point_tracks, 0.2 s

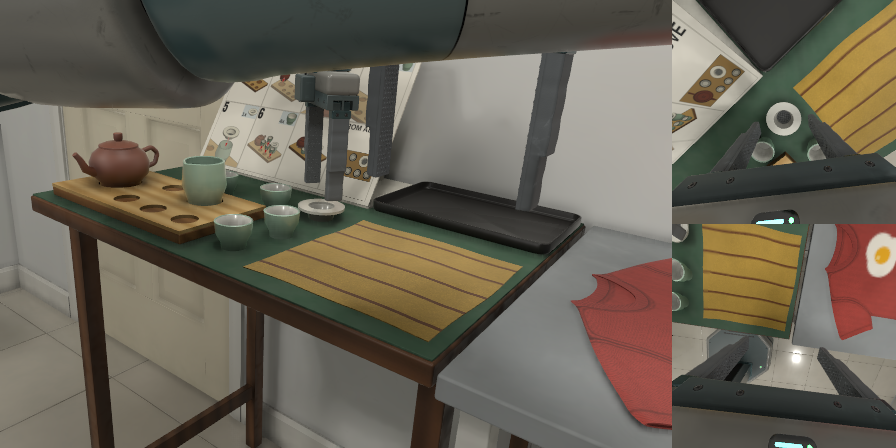R 96 -40 478, -6 94 32, 81 24 -54, 128. L -20 -62 843, -6 94 33, 34 33 -88, 88. Base. Camera 271, 6 -94 -32
0: (466.3, 27.8, 0.439)
1: (374.3, 160.5, 0.518)
2: (533.2, 193.9, 0.438)
10: (325.9, 101.7, 0.804)
11: (333.9, 192.2, 0.795)
12: (310.6, 173.3, 0.891)
base: (0.000, 0.000, 0.000)

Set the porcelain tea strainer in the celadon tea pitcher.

0: (466.2, 27.9, 0.439)
1: (374.2, 160.6, 0.518)
2: (533.2, 193.9, 0.438)
10: (325.4, 104.0, 0.805)
11: (333.7, 194.4, 0.797)
12: (310.5, 175.2, 0.892)
